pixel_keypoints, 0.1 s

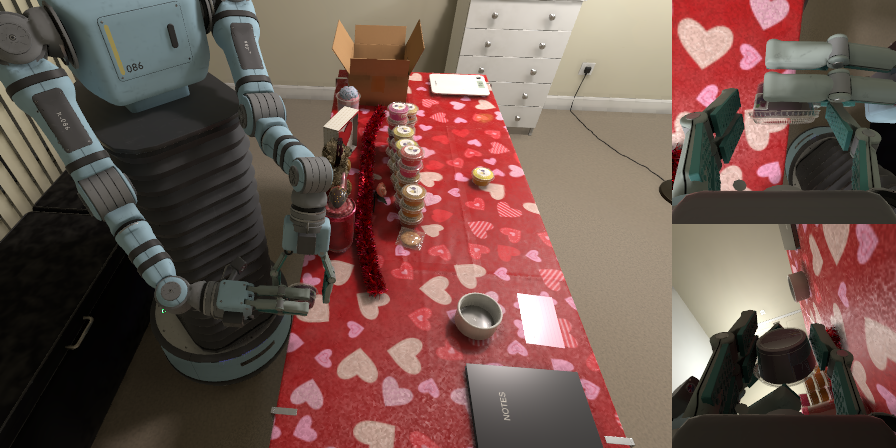R -70 155 794, 99 10 8, -11 47 88, 51. L -66 129 805, -10 93 37, -99 -7 -11, 82. Camera 773, 0 -72 -70

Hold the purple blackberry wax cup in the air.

R399611502463612504462626499 L470512500
